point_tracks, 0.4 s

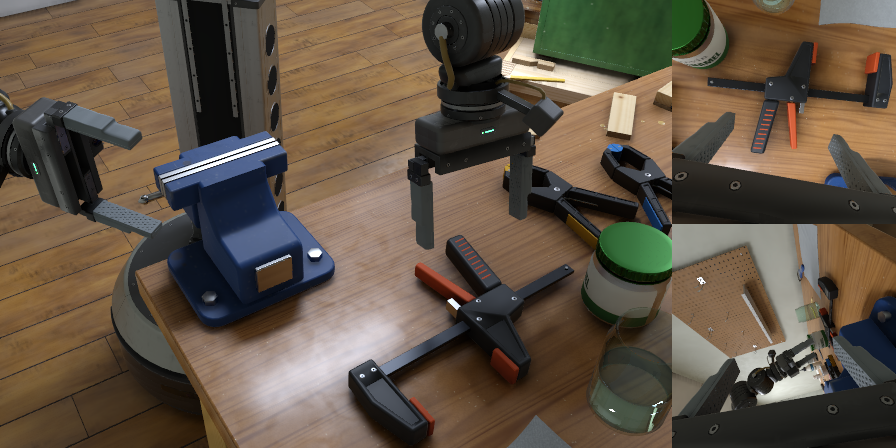R -197 -39 736, 90 31 -29, -1 70 72, 110. L 146 -3 792, 8 90 43, -89 26 -37, 110. Camera 620, 0 -75 -66
0: (40.5, 149.4, 0.771)
1: (123.3, 132.2, 0.690)
2: (147.5, 229.0, 0.783)
10: (472.0, 111.3, 0.740)
11: (420.2, 236.0, 0.768)
12: (520.3, 204.6, 0.816)

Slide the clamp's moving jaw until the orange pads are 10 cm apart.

0: (40.9, 150.0, 0.771)
1: (123.8, 133.1, 0.689)
2: (147.9, 229.8, 0.783)
10: (472.2, 99.9, 0.734)
11: (420.1, 225.9, 0.762)
12: (520.9, 194.6, 0.811)
